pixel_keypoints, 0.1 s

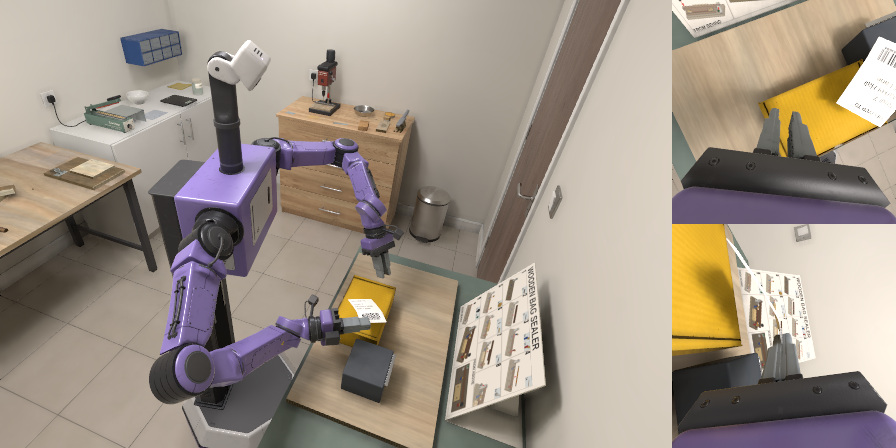R 79 270 1048, 98 -6 16, 5 -80 -60, 0. L 149 152 1214, 21 95 24, -80 31 -51, 16. Base. Camera 991, 6 -80 -59

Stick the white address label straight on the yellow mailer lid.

R478623567520634537520630542 L539517500 B500500500
